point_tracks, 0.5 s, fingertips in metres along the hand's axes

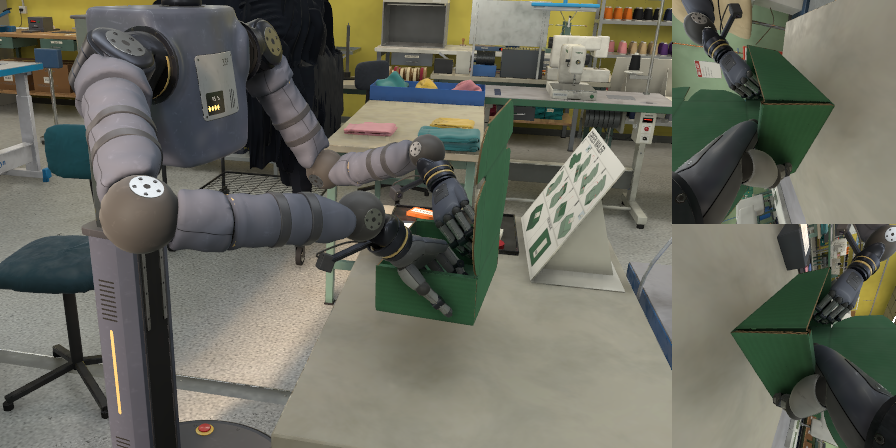R 175 130 1049, 58 81 -2, 36 -24 90, 7, tips 13 32 125, 18 53 125, 4 54 126, -13 54 122, -28 51 109. L 261 46 1263, 63 78 2, 35 -31 89, 7, tips 13 -43 123, 21 -65 124, 4 -65 124, -12 -65 121, -28 -67 109. Base. Camera 591, 2 -94 -34
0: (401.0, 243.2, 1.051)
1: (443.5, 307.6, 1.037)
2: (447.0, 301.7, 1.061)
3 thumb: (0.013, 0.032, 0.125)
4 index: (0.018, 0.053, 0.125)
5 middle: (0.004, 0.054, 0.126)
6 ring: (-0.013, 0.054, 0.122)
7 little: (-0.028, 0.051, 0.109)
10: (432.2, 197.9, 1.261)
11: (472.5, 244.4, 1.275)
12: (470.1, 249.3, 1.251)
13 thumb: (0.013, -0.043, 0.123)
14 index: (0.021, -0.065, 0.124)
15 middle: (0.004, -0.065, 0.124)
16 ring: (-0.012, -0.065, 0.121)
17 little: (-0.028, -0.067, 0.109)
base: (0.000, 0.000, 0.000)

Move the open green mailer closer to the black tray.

0: (409.2, 290.6, 1.075)
1: (451.2, 353.3, 1.063)
2: (453.7, 348.2, 1.081)
3 thumb: (0.016, 0.066, 0.110)
4 index: (0.020, 0.035, 0.117)
5 middle: (0.004, 0.046, 0.122)
6 ring: (-0.013, 0.052, 0.121)
7 little: (-0.026, 0.047, 0.107)
10: (437.3, 238.3, 1.282)
11: (476.8, 284.4, 1.293)
12: (475.1, 288.4, 1.275)
13 thumb: (0.016, -0.071, 0.109)
14 index: (0.020, -0.058, 0.122)
15 middle: (0.005, -0.057, 0.121)
16 ring: (-0.013, -0.061, 0.120)
17 little: (-0.028, -0.066, 0.109)
